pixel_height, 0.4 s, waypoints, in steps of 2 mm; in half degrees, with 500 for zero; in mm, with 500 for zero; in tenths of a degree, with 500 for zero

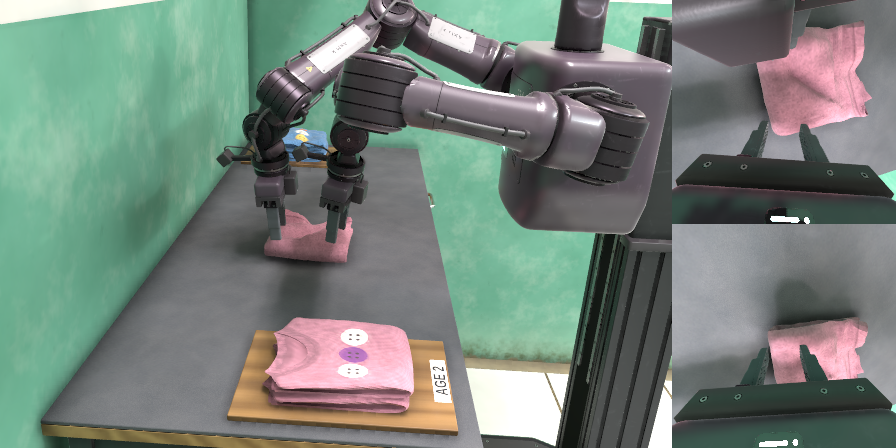R -97 472 1176, 9 98 15, 9 -16 98, 44. L 16 471 1167, -9 98 19, 33 -15 93, 44. Base. Camera 1317, 1 37 93, 100 -3 0

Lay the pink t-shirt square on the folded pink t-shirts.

R276233416499500501500 L335237417500500500500 B500500500
